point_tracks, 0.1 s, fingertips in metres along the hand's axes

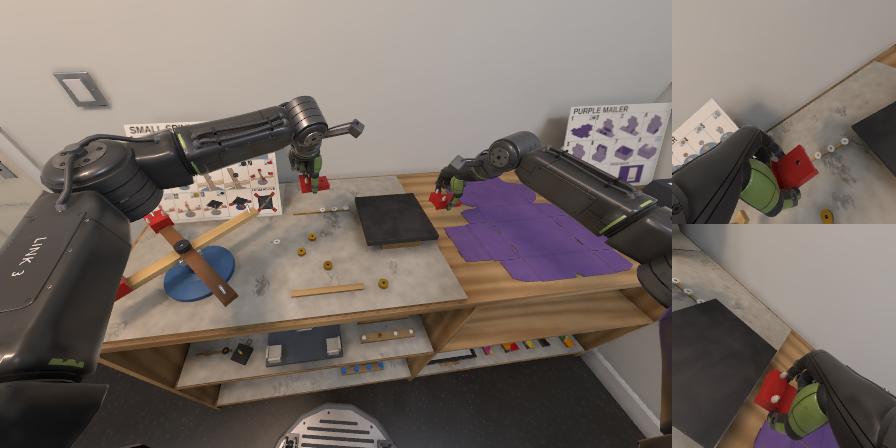R 312 -71 649, -1 72 69, -21 -68 71, 26, tips 15 19 124, 15 74 125, 6 45 63, -10 42 56, -22 41 51. L -62 -113 608, 0 72 69, 22 68 -70, 26, tips 15 -18 124, 15 -73 125, 6 -45 63, -10 -42 56, -22 -42 51. Base. Head 3 44. Camera 517, 0 -72 -69
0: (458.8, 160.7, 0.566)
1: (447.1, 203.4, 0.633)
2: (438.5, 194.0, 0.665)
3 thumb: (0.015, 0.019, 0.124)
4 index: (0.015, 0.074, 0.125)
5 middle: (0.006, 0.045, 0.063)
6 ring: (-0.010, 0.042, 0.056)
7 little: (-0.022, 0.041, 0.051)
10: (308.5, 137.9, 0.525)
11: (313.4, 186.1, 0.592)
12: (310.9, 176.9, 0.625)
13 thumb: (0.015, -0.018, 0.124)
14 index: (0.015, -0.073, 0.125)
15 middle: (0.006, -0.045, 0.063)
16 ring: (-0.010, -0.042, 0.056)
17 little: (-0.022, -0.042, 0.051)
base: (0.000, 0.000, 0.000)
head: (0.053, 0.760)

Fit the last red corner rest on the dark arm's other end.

0: (458.3, 160.5, 0.566)
1: (445.4, 201.6, 0.638)
2: (439.7, 195.4, 0.660)
3 thumb: (0.017, 0.040, 0.120)
4 index: (0.018, 0.053, 0.121)
6 ring: (-0.011, 0.042, 0.057)
7 little: (-0.021, 0.041, 0.051)
10: (307.7, 137.9, 0.526)
11: (312.6, 184.5, 0.598)
12: (310.9, 178.4, 0.620)
13 thumb: (0.016, -0.039, 0.120)
14 index: (0.017, -0.052, 0.120)
15 middle: (0.006, -0.044, 0.063)
base: (0.000, 0.001, 0.101)
